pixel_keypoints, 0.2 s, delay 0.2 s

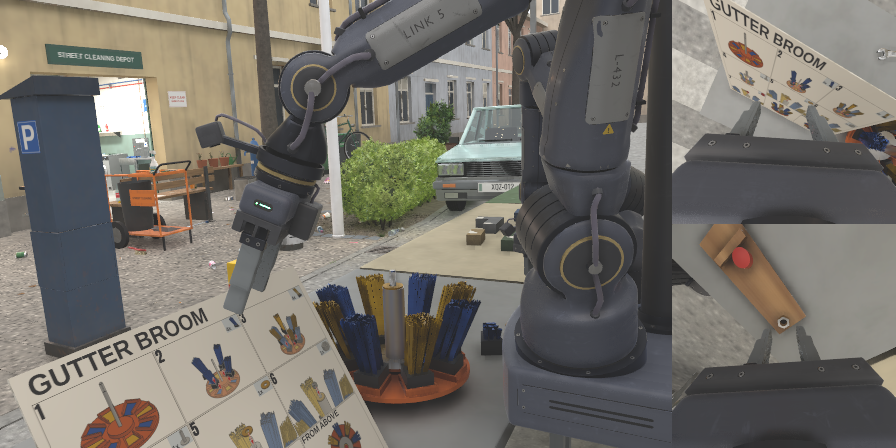R 483 143 1354, 6 98 17, -45 -13 88, 35. L -94 70 606, -33 91 23, 16 -18 97, 66. Base. Camera 473, -6 -98 -18

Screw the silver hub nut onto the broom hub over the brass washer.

R698514500 B500500500
